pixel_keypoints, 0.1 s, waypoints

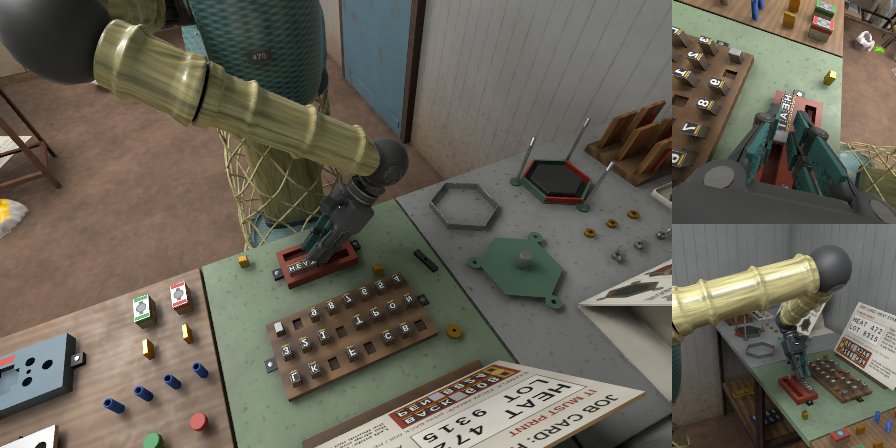R -39 52 754, -54 71 45, -38 -69 62, 19. Base. Camera 1529, -6 -65 -76

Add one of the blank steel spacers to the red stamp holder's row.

R512480514483549518478535509 B500500500
